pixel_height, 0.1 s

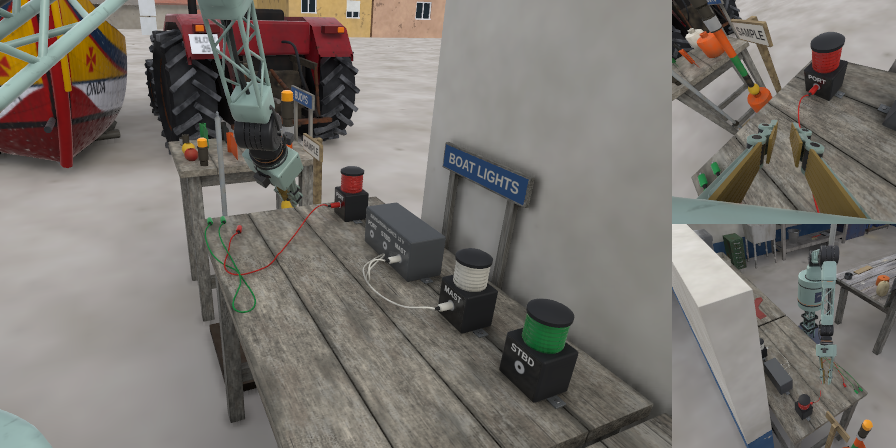R -118 485 1241, 13 72 68, 81 32 -49, 26. Camera 599, 1 42 91, 100 -3 0

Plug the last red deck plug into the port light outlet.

R277199109495483494500
